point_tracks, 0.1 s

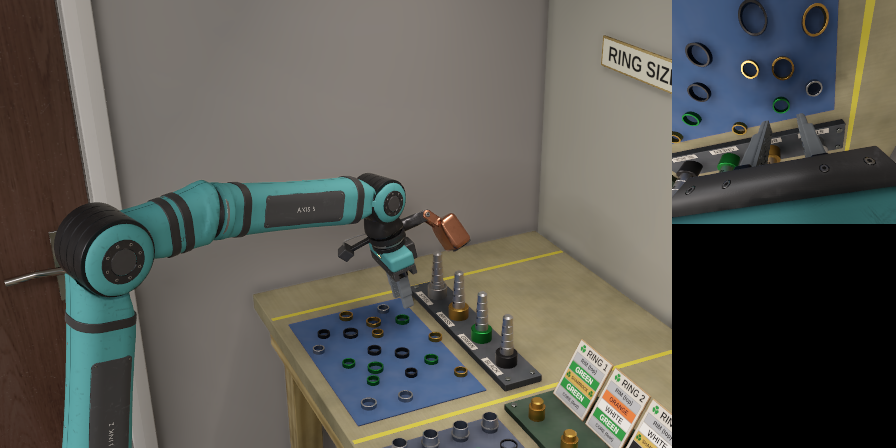R 130 141 1900, 24 84 48, -36 -38 85, 36. Camera 999, -4 -90 -43
0: (388.2, 244.0, 1.842)
1: (407.5, 301.5, 1.877)
2: (395.5, 288.7, 1.924)

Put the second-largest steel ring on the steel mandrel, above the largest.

0: (377.0, 261.1, 1.780)
1: (396.8, 320.4, 1.814)
2: (384.7, 306.8, 1.861)
